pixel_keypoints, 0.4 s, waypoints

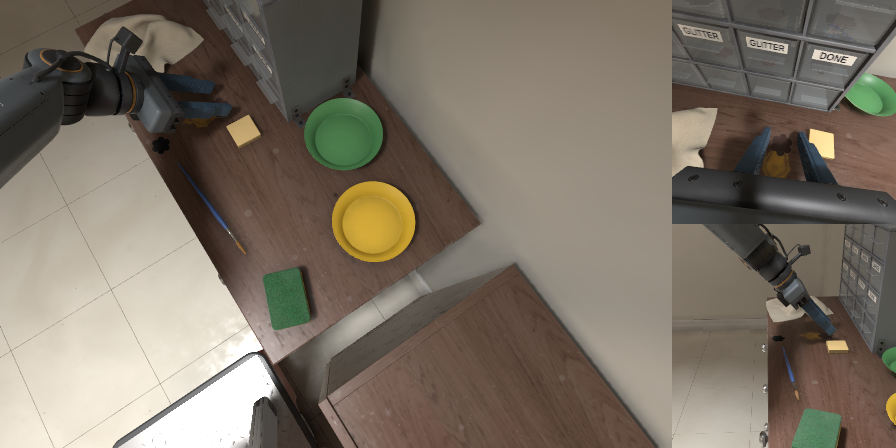R -229 -239 762, 53 -20 82, 59 78 -19, 49. Camera 715, 0 -25 -97

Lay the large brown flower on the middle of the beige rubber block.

R327315534374301529391340528
